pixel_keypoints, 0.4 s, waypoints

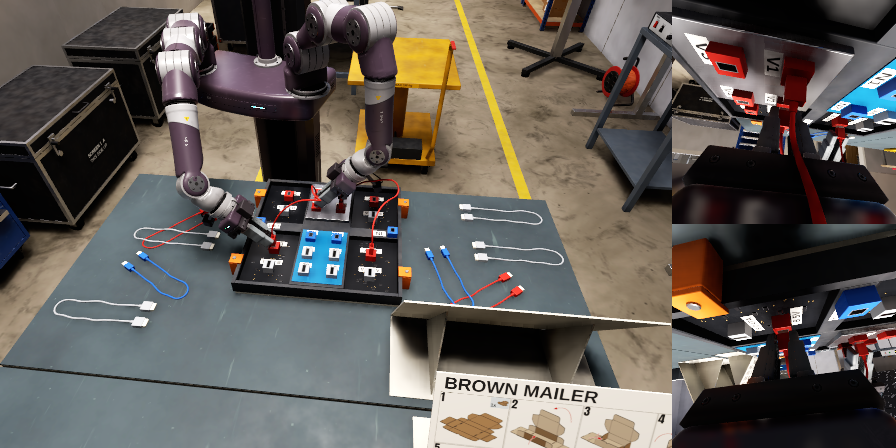R -173 35 1067, 71 56 43, 10 -68 73, 17. L -41 -68 1152, -65 51 57, -10 68 -73, 17. Base. Camera 837, 0 -72 -69

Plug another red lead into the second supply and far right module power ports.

R394482507431527514433519502 L512427506483469511485462501 B501501500
